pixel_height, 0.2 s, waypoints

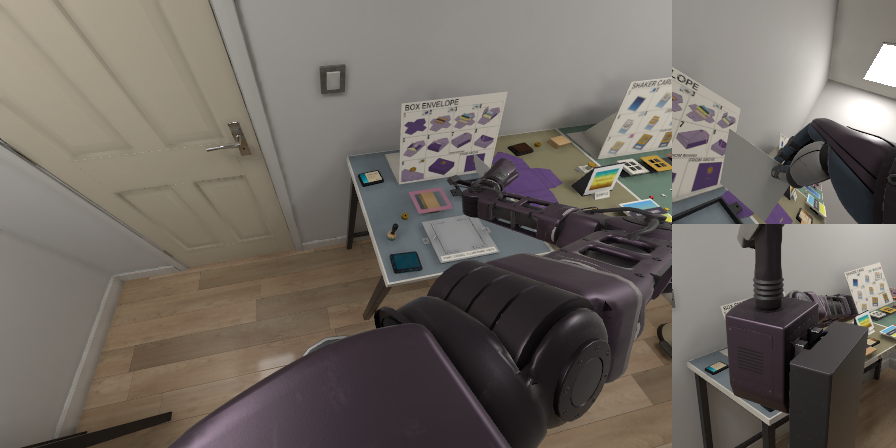R 465 476 489, 44 68 59, 58 -71 39, 0, tips 12 34 104, 17 45 106, 3 44 104, -11 40 102, -24 41 92. Base. Head -29 57. Camera 708, 0 84 54, 100 0 0

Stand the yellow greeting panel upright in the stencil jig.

R492172230500500500500t500504499i500497499m500500500r500499500l500500500 B500500500
